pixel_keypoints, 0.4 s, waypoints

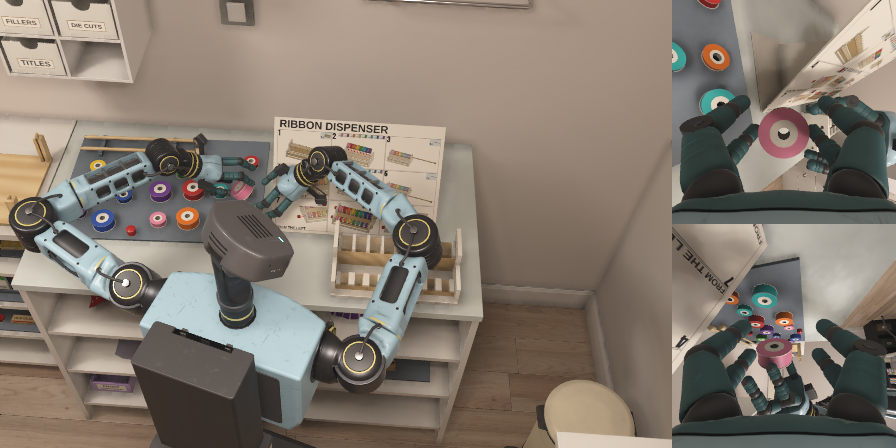R -166 -63 1838, -67 35 65, -21 75 -63, 66, tips 19 -41 131, 19 41 131, -19 41 131, -19 -41 131. L -236 -106 1860, 68 20 71, 73 -32 -61, 69, tips 19 43 131, 19 -43 131, -19 -35 131, -19 35 132. Base. Camera 1544, 2 -63 -77

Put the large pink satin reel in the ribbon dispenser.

R462431500436439501426481499t500499500i500500500m500500500r500500500 L379427491432431485409454490t500501499i500500500m500507499r500493499 B500500500
